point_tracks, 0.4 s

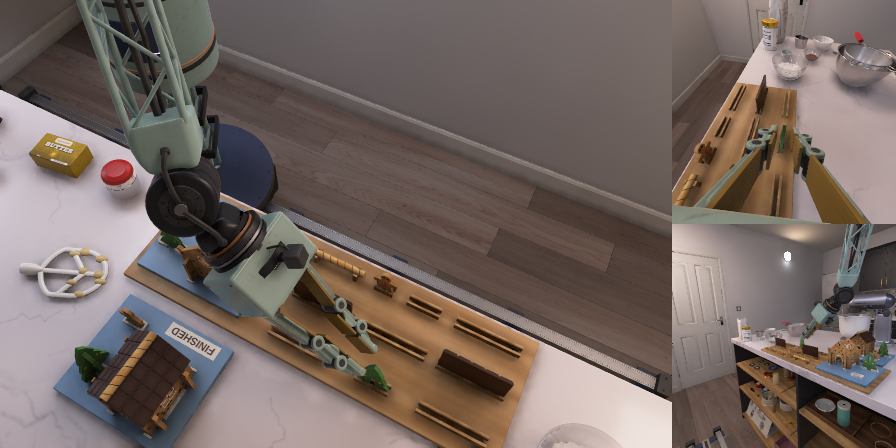R 27 189 816, 62 67 41, -48 74 -47, 26. Base. Camera 892, 0 -55 -84
0: (300.1, 301.5, 0.767)
1: (360.3, 338.2, 0.826)
2: (345.8, 364.7, 0.805)
base: (0.000, 0.000, 0.000)

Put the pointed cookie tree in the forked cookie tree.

0: (301.2, 308.1, 0.785)
1: (360.0, 343.5, 0.845)
2: (345.8, 369.6, 0.823)
